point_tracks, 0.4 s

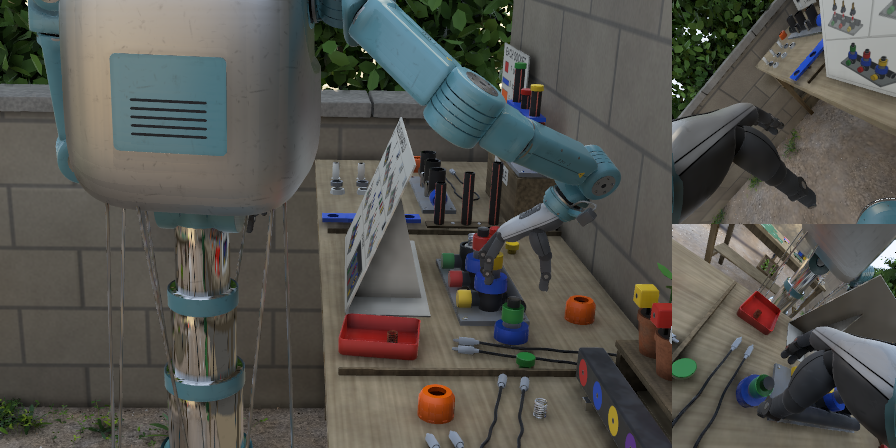R 304 94 1561, -3 95 31, -95 -12 29, 75, tips 15 1 125, 22 92 126, 4 92 126. L -166 -12 1898, -2 95 31, -13 30 -94, 96, tips 15 12 123, 21 -106 124, 4 -106 125. Base. Camera 670, 2 -95 -31
0: (521.4, 210.8, 1.524)
1: (543.9, 282.6, 1.547)
2: (487.0, 274.8, 1.575)
3: (0.015, 0.001, 0.125)
4: (0.022, 0.092, 0.126)
5: (0.004, 0.092, 0.126)
10: (254.2, 160.5, 1.861)
11: (248.3, 225.9, 1.844)
12: (260.1, 209.2, 1.953)
13: (0.015, 0.012, 0.123)
14: (0.021, -0.106, 0.124)
15: (0.004, -0.106, 0.125)
base: (0.000, 0.000, 0.000)

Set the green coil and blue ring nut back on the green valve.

0: (520.8, 217.7, 1.529)
1: (543.3, 289.2, 1.552)
2: (486.6, 281.4, 1.580)
3: (0.015, 0.002, 0.125)
4: (0.021, 0.092, 0.126)
10: (254.3, 160.4, 1.862)
11: (248.4, 225.8, 1.844)
12: (260.2, 209.1, 1.953)
